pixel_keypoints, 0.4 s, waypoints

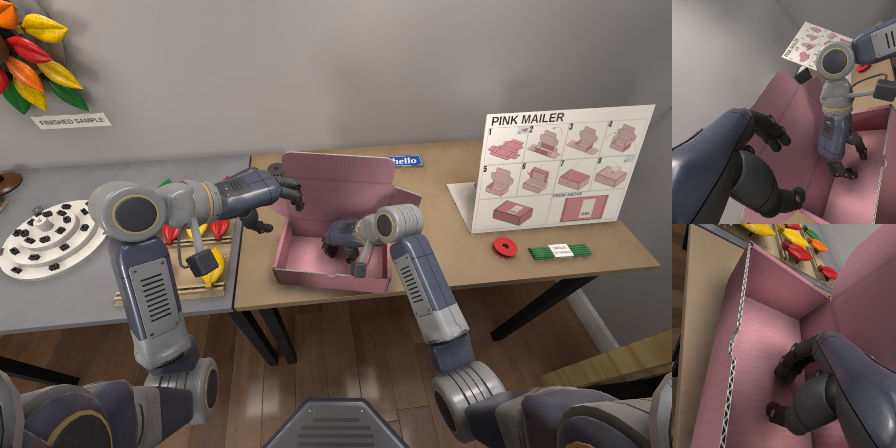R 13 79 718, 3 56 83, -87 -40 30, 30, tips 15 24 124, 24 69 125, 6 69 126, -10 40 67, -21 39 60. L -100 -16 527, 26 31 91, -75 66 -1, 52, tips 15 -14 124, 24 -80 125, 6 -81 125, -10 -40 66, -22 -39 60. Base. Head 0 52. Camera 1432, 0 -62 -79

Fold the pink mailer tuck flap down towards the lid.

R503514522515559516495544520t502499500i500510502m500500500r500500500l500500500 L409396456440463471464408461t499499500i500500500m500499500r500500500l500500500 B500500500
